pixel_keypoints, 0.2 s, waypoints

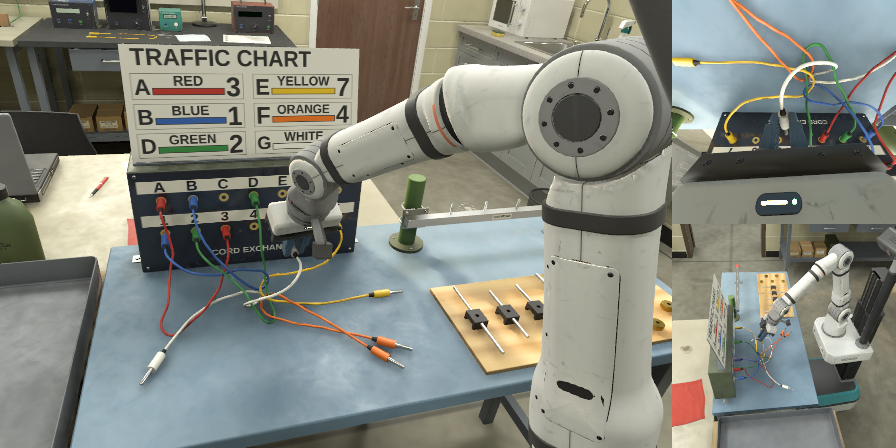R -75 41 845, -24 53 81, -92 15 -37, 13. Base. Camera 1464, 8 -85 -52

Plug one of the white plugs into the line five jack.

R465472550460525542450527549 B500500500
